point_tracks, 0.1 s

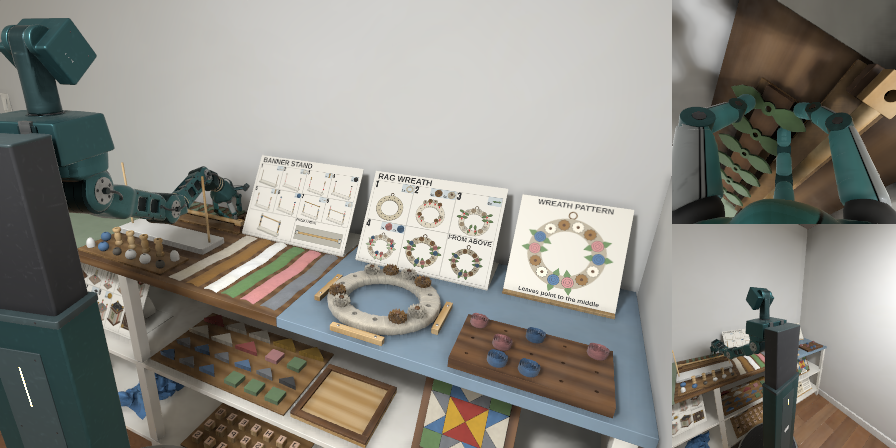R -405 -32 1787, 16 76 63, -44 63 -64, 45, tips 0 -47 153, 20 11 156, -19 11 155. Base. Camera 1535, 0 -93 -38
0: (221.5, 190.1, 1.711)
1: (236.0, 209.7, 1.808)
2: (226.3, 219.9, 1.767)
3: (0.000, -0.047, 0.153)
4: (0.020, 0.011, 0.156)
5: (-0.019, 0.011, 0.155)
base: (0.000, 0.000, 0.000)

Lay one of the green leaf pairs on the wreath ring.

0: (221.6, 190.2, 1.711)
1: (235.0, 210.9, 1.804)
2: (227.5, 218.8, 1.772)
4: (0.015, 0.009, 0.154)
5: (-0.015, 0.009, 0.154)
base: (0.000, 0.000, 0.001)
